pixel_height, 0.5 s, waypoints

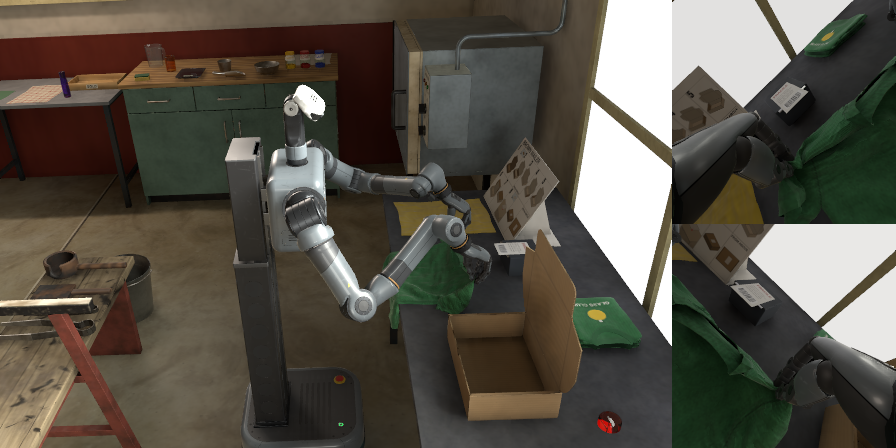R 389 1105 1632, -3 100 0, 98 3 18, 0, tips 15 42 124, 24 53 125, 6 55 126, -13 48 121. L 387 1102 1927, -2 100 0, -99 -2 17, 0, tips 15 -40 124, 24 -54 126, 6 -55 124, -13 -48 121. Base. Camera 1210, -2 48 87, 100 4 0

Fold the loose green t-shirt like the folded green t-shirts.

R482282074498500508500t507534482i498478489m500486493r500500500 L464235075502500508500t507467483i498523489m500509496r500500500 B500500500
